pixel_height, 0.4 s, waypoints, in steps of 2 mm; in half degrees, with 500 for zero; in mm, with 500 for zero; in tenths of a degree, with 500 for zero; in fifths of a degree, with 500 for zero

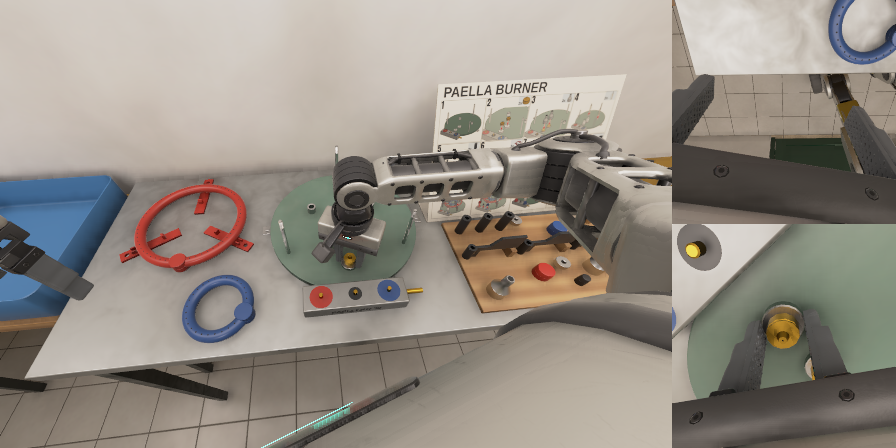R 28 458 273, 1 100 0, -93 1 36, 33. L -358 274 132, 0 100 0, 99 0 -14, 110. Base. Head -22 52. Camera 1340, 0 78 62, 100 0 0

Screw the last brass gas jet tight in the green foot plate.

R348257441500399501500 L030280533 B500500500
